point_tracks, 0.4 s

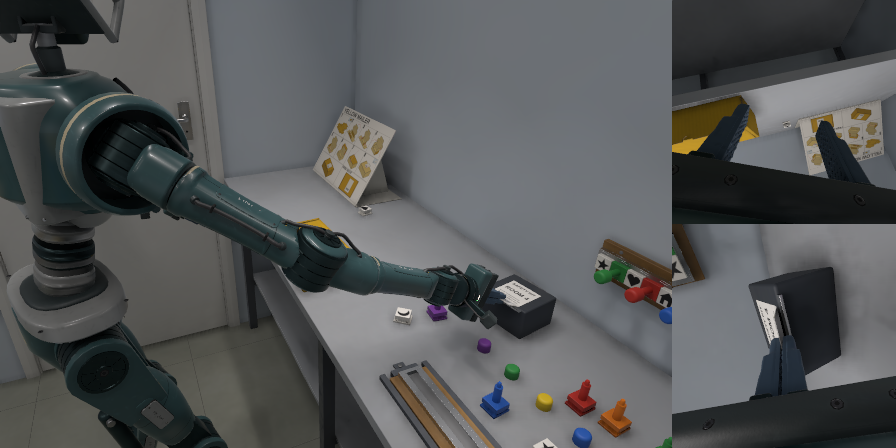R 358 162 1043, 77 20 61, -38 90 19, 0. L -376 -33 1339, 58 39 71, -24 -75 61, 70. Base. Camera 1456, 0 -90 -44
0: (464.8, 290.3, 0.969)
1: (499.3, 292.2, 1.041)
2: (495.2, 300.2, 1.045)
10: (167.1, 192.8, 1.254)
11: (201.4, 199.7, 1.367)
12: (203.6, 223.1, 1.311)
base: (0.000, 0.000, 0.000)

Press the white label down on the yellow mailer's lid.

0: (463.0, 279.1, 0.956)
1: (498.4, 281.3, 1.027)
2: (493.7, 290.4, 1.032)
10: (179.4, 192.4, 1.234)
11: (211.0, 205.9, 1.339)
12: (213.6, 218.6, 1.308)
